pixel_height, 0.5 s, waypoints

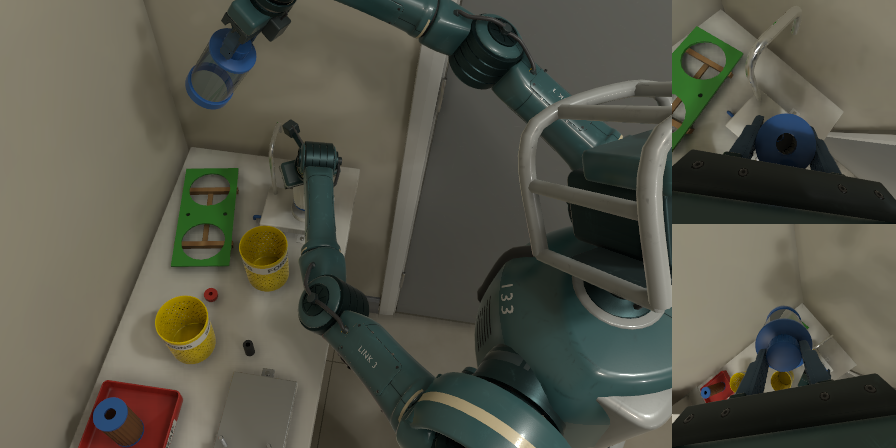R -155 622 777, -49 85 22, 56 11 82, 43. L -61 976 782, -16 86 49, 95 0 32, 55. Base. Camera 1106, 1 83 56, 100 -1 0

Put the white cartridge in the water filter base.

R237042484500500500490 L303178123500500500492 B500500500
